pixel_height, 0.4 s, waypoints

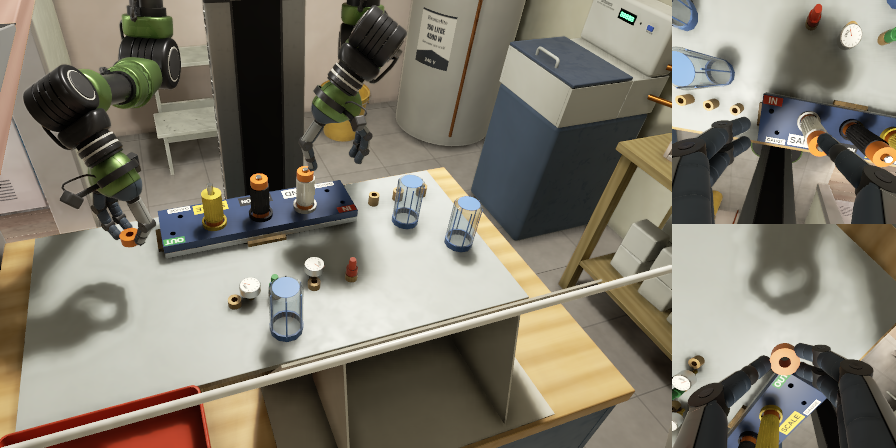R -315 603 646, 0 100 -1, -86 0 51, 24, tips 0 -22 145, 12 19 147, -12 19 147. L 27 557 823, 2 100 0, -91 2 -42, 72, tips 0 45 145, 12 -44 147, -12 -44 146. Base. Camera 722, 3 66 75, 100 -5 0

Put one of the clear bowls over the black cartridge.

R177186159501477499486t500508498i500493498m500493498 L392166147499460501502t500501500i500499500m500499500
